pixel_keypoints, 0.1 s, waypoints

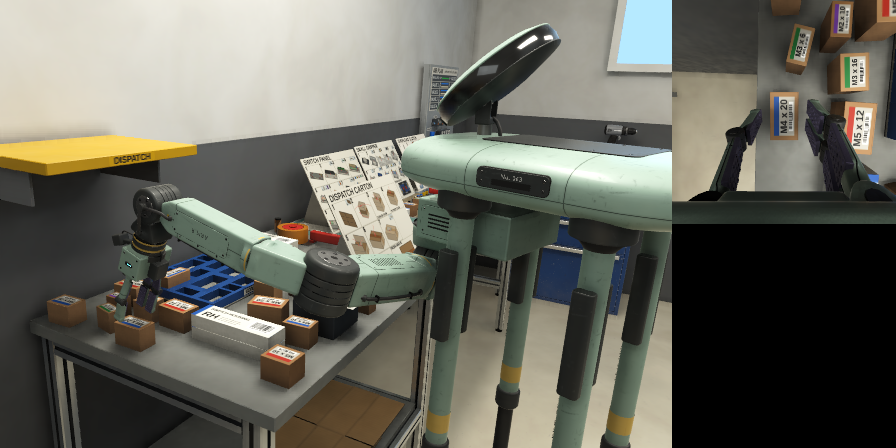R -417 171 1100, -34 85 40, 46 -22 86, 57. Base. Camera 553, 4 -96 -26

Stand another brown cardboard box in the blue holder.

R311570507285651507313630507 B500501500
